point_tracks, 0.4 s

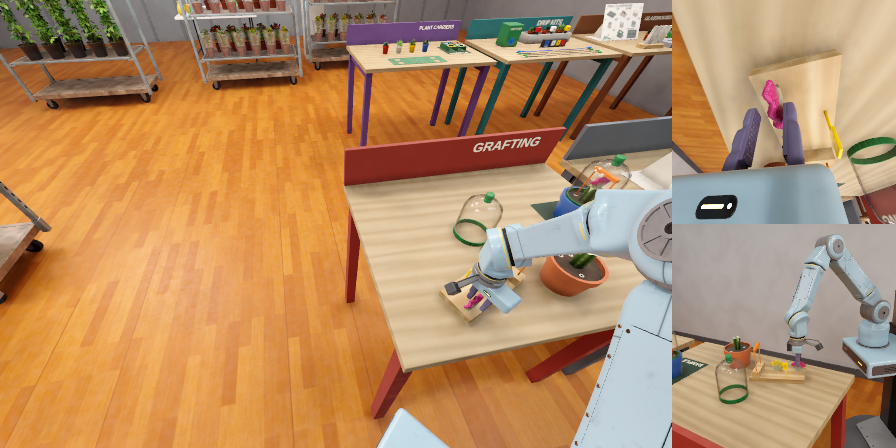R 343 180 688, 0 69 72, -52 -62 59, 27. Base. Camera 680, 0 -70 -72
0: (492.1, 267.3, 0.601)
1: (480.3, 302.6, 0.674)
2: (464.8, 287.9, 0.702)
base: (0.000, 0.000, 0.000)

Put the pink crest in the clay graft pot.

0: (491.4, 271.0, 0.606)
1: (478.3, 304.2, 0.681)
2: (465.8, 292.3, 0.704)
